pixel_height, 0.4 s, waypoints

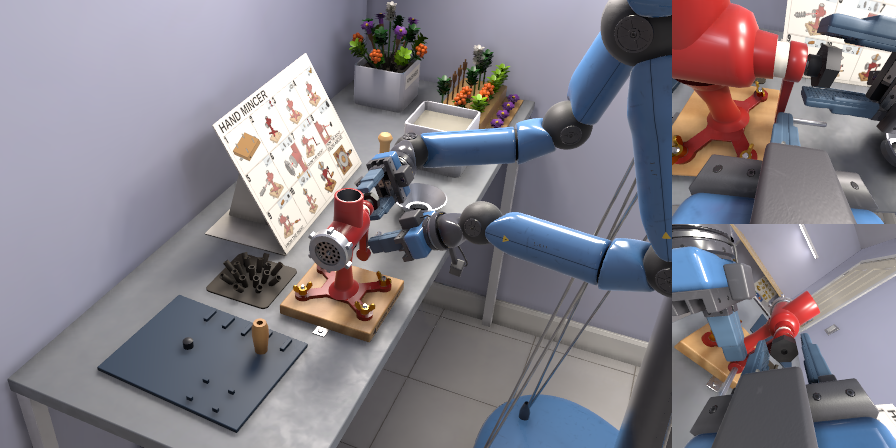R 75 744 1195, -42 0 -91, -37 -91 17, 47. L 90 819 1162, -77 50 40, 47 0 89, 0. Base. Camera 901, 1 55 83, 100 -1 0

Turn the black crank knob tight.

R369201156500500500460 L376244082500500500501 B500501500
